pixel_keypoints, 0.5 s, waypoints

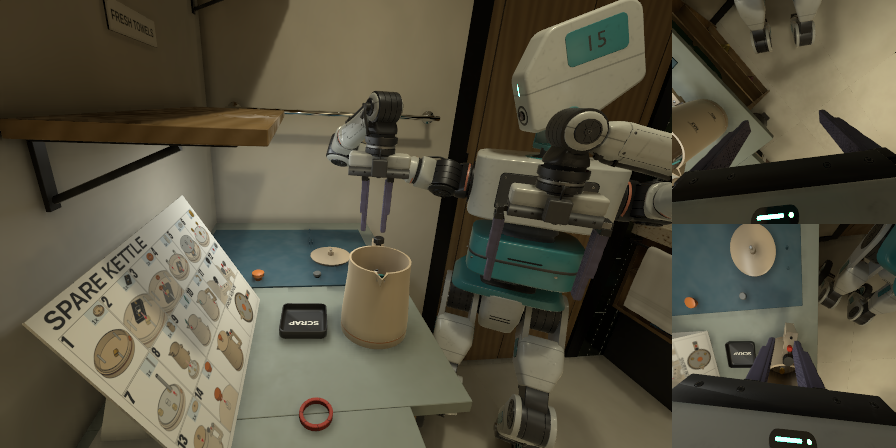R 87 3 753, -5 94 35, 99 8 -8, 34. L 345 101 574, -5 94 35, 91 18 -36, 128. Base. Camera 1261, 5 -94 -35

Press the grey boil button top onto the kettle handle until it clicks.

R485488656475548653494553645 L711488500 B500500500
